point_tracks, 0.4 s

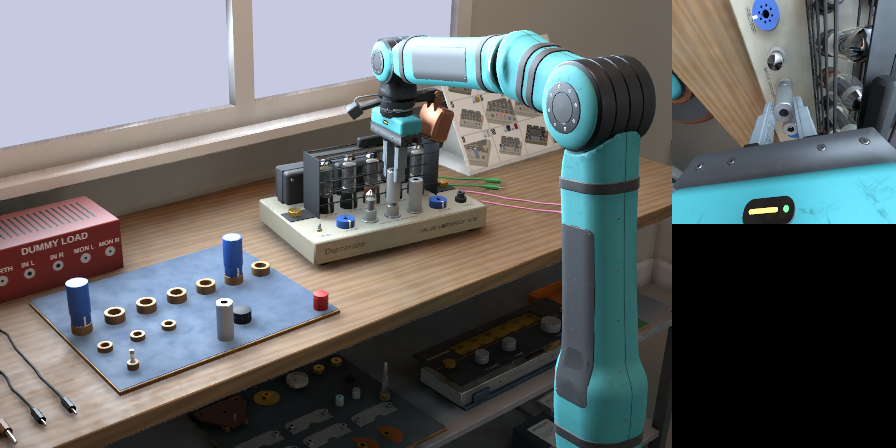R 114 -99 1791, -1 92 39, -48 -35 80, 26. Camera 762, 1 -92 -40
0: (395.5, 112.6, 1.744)
1: (399.7, 175.7, 1.772)
2: (387.0, 168.6, 1.809)

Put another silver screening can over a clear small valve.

0: (395.5, 114.5, 1.744)
1: (396.0, 175.4, 1.783)
2: (390.5, 172.3, 1.800)
